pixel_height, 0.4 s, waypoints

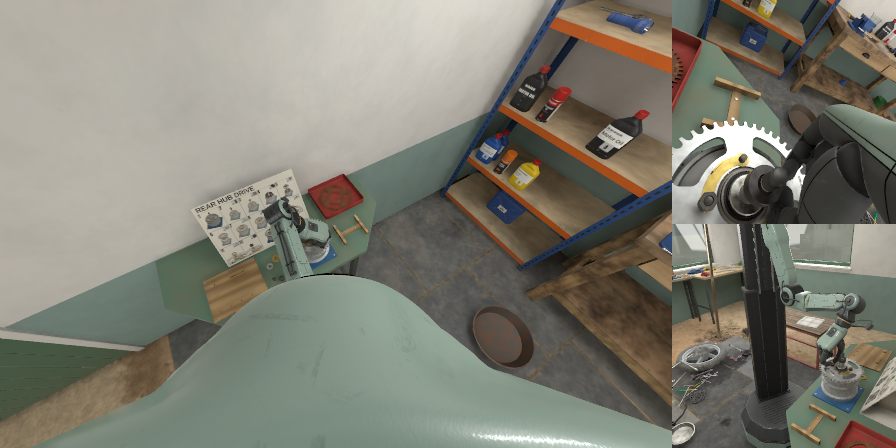R -80 847 445, -9 100 -1, 99 9 8, 1, tips 22 41 129, 24 69 131, 8 53 78, -13 51 69. Base. Head -3 58. Camera 992, 0 85 53, 100 0 0

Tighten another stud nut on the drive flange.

R316240147500428500505t500497500i499505500m500499507r500499506 B500500500
